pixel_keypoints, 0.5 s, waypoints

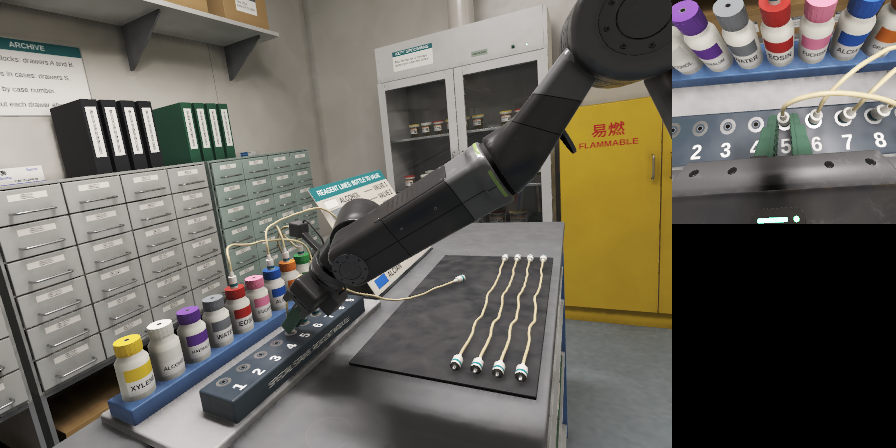R -74 169 688, -49 71 50, 52 -23 82, 14. Base. Camera 356, -13 -97 -19

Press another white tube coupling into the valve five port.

R488578502453650509460643493 B500500500
